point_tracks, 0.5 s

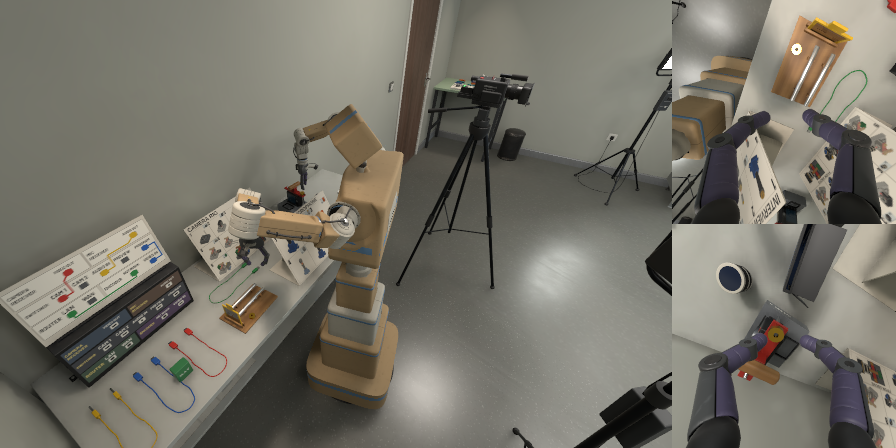R -184 -224 1838, 0 78 63, -13 62 -77, 38, tips 0 -28 146, 0 27 146. L -319 155 1268, 1 78 63, -100 -4 6, 37, tips 0 30 146, 0 -24 146. Base. Camera 2033, 0 -78 -63
0: (301.9, 166.0, 1.763)
1: (304.3, 181.8, 1.861)
2: (302.2, 187.1, 1.816)
3: (0.000, -0.028, 0.146)
4: (0.000, 0.027, 0.146)
10: (250.2, 239.4, 1.193)
11: (248.4, 261.4, 1.270)
12: (262.4, 262.1, 1.266)
13: (0.000, 0.030, 0.146)
14: (0.000, -0.024, 0.146)
base: (0.000, 0.000, 0.000)

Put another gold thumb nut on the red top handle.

0: (302.4, 165.9, 1.758)
1: (302.3, 182.0, 1.854)
2: (305.5, 186.9, 1.812)
3: (0.000, -0.028, 0.145)
10: (249.5, 259.4, 1.211)
11: (247.7, 283.5, 1.273)
12: (261.2, 277.2, 1.299)
13: (0.000, 0.028, 0.146)
14: (0.000, -0.028, 0.147)
